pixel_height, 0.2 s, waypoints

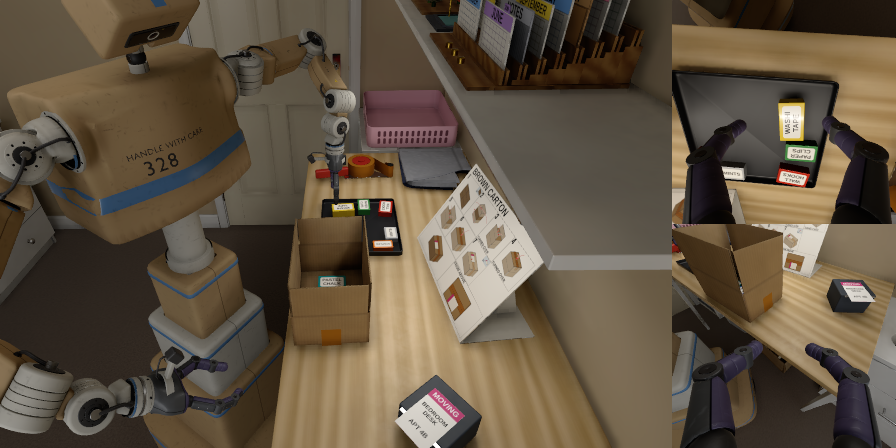R -215 704 466, 70 51 50, 58 0 -81, 50, tips 0 -33 146, 0 33 146. L -20 770 1217, -3 100 -5, -9 5 99, 90, tips 0 54 146, 0 -53 147. Base. Camera 872, -1 60 80, 100 2 0

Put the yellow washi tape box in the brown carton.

R227379168500500500499t500499500i500500500 L334190103506501497501t500501500i500499500 B500500500
